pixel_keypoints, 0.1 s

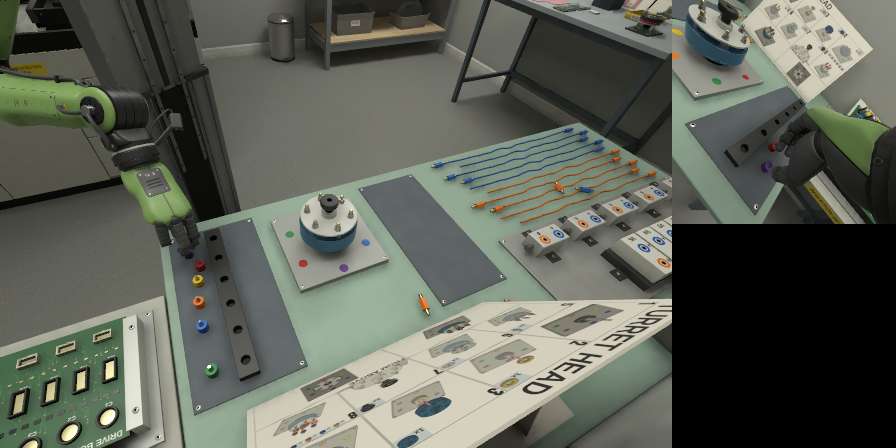R -272 26 578, -14 71 69, 66 58 -47, 23, tips 15 27 125, 24 65 126, 6 66 125, -10 40 66. Base. Camera 1365, 5 -67 -74

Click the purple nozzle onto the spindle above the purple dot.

R333443512342515508352533513t500501499i500500500m500500500r500500500 B500500500
